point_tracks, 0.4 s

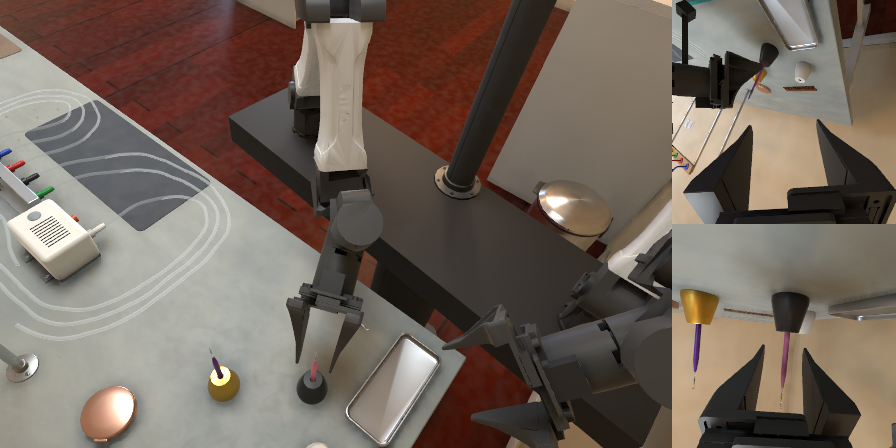R -28 188 599, -26 93 -25, 96 25 -10, 45. L 143 170 472, -84 40 36, 36 92 -18, 75. Camera 655, 8 -62 -78
0: (337.2, 275.5, 0.629)
1: (292.4, 352.4, 0.602)
2: (337.1, 365.3, 0.596)
10: (581.0, 345.9, 0.429)
11: (484.0, 422.0, 0.463)
12: (448.2, 336.6, 0.480)

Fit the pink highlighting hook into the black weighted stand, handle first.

0: (348.3, 229.8, 0.604)
1: (293.2, 305.6, 0.593)
2: (360.4, 323.7, 0.584)
10: (581.0, 345.9, 0.429)
11: (484.0, 421.9, 0.463)
12: (448.2, 336.5, 0.480)
